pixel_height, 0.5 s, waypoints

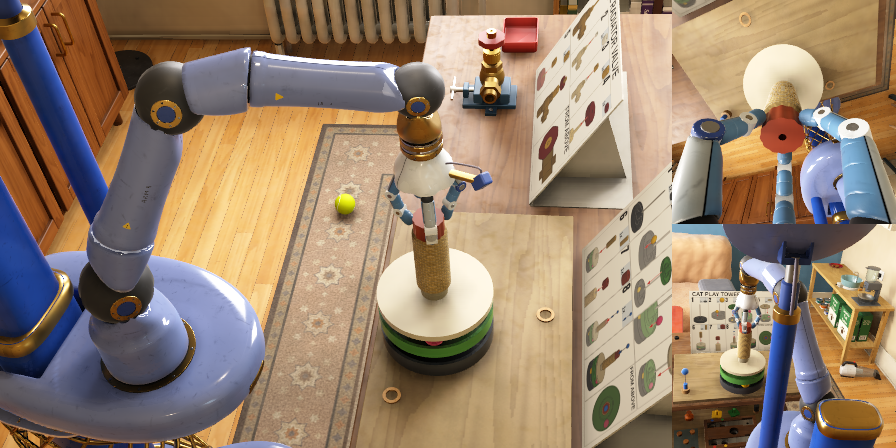R 7 1025 987, 0 100 0, -85 0 -53, 44, tips 0 -32 147, 26 13 146, -26 16 146. Base. Camera 1311, -9 71 70, 99 13 0

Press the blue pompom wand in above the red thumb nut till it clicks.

R427221286500500500513t500495500i507505501m494502500 B500500500
